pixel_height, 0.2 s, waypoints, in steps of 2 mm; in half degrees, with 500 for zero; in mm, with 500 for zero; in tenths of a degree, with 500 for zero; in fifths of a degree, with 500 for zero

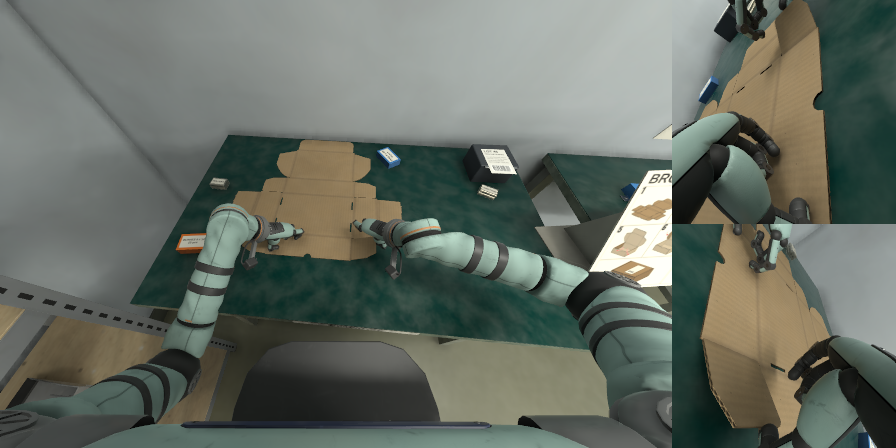R 90 538 312, 4 97 25, -75 -14 65, 31, tips 12 9 91, 13 69 91, 5 37 62. L -140 565 307, -5 100 8, -86 0 -51, 30, tips 13 -10 91, 13 -68 91, 5 -37 62. Base. Head 0 49. Camera 1346, 0 83 55, 100 0 0

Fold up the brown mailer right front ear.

R364233413500501501497t504503498i500500500m500500499 L286243389500500500501t501499500i499498502m500499500 B500500500 E498500
